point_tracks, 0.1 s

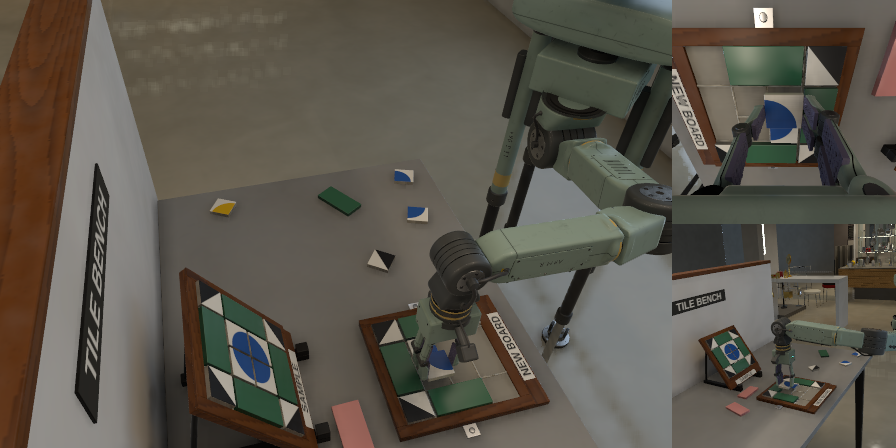R 174 232 950, 0 72 69, -97 17 -18, 47. Base. Camera 885, 0 -73 -69
0: (446.6, 316.2, 0.866)
1: (455.1, 354.4, 0.956)
2: (418.2, 362.9, 0.944)
base: (0.000, 0.000, 0.000)

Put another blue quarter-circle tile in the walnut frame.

0: (445.3, 318.2, 0.871)
1: (452.5, 356.9, 0.959)
2: (418.9, 364.6, 0.948)
